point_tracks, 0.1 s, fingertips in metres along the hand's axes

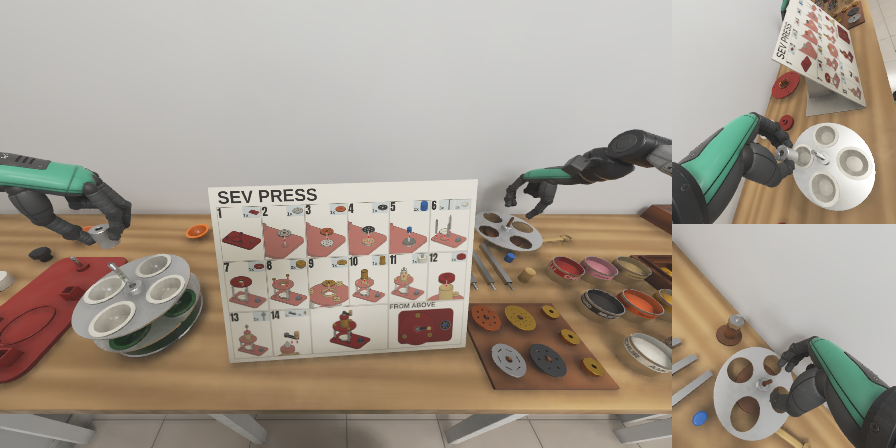R 483 -42 585, 0 77 64, -26 -62 74, 39, tips 15 20 124, 24 74 126, 6 74 125, -10 40 66, -21 39 60. L -369 16 351, 0 77 64, -82 36 -44, 16, tips 14 -32 124, 24 -62 124, 7 -65 125, -10 -43 56, -22 -42 51. Base. Head 0 32. Camera 438, 0 -77 -64
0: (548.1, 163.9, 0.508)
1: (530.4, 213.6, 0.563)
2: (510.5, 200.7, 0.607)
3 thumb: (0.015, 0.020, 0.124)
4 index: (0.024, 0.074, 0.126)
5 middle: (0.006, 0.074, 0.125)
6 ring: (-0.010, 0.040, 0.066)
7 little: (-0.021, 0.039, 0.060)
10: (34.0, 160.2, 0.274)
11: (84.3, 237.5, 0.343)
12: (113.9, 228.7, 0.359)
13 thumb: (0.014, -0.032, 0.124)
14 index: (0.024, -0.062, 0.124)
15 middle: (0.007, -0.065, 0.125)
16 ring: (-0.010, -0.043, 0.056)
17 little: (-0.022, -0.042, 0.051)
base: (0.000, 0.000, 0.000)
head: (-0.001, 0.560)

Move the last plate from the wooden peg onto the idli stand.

0: (546.2, 166.0, 0.511)
1: (528.8, 215.2, 0.567)
2: (509.1, 202.3, 0.611)
10: (32.6, 162.9, 0.271)
11: (90.1, 238.3, 0.343)
12: (107.3, 233.1, 0.352)
13 thumb: (0.017, -0.057, 0.114)
14 index: (0.022, -0.053, 0.121)
15 middle: (0.005, -0.049, 0.118)
17 little: (-0.021, -0.041, 0.051)
